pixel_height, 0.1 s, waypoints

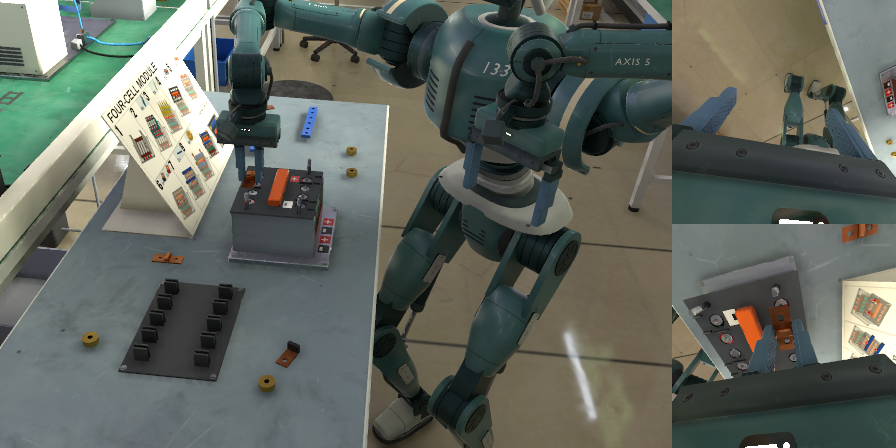R -137 661 1119, 0 100 0, -100 0 9, 21. L 254 494 798, 0 100 0, -64 0 76, 110. Base. Camera 824, 2 57 82, 100 -4 0

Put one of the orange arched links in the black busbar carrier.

R249177155500500500479 L503196330 B500500500
